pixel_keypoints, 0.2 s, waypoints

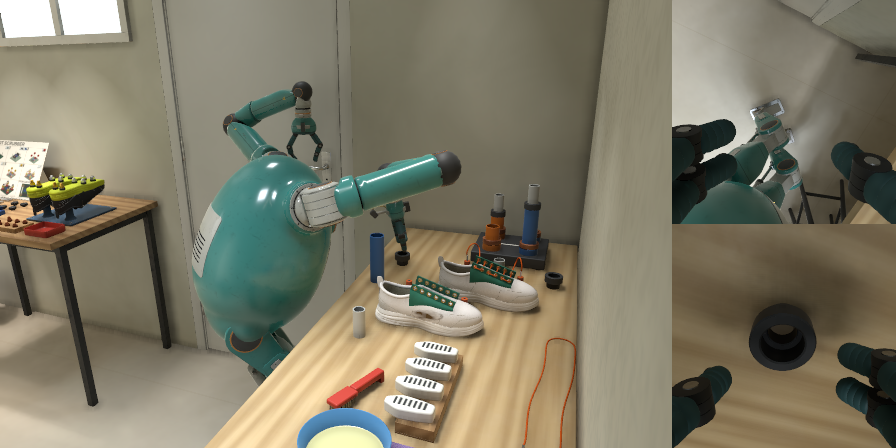R 218 60 1755, 24 92 31, 2 -33 94, 63, tips 0 -41 145, 12 40 147, -12 40 146. L -113 -241 1952, 2 94 33, 100 -2 -2, 57, tips 0 37 145, 12 -37 146, -12 -36 146. Base. Camera 710, -3 -95 -32

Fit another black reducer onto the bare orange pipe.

R558477501566536498564520503t500501500i500500500m500500500 L467351500480400500456400500t500500500i500500500m500500500 B500500500
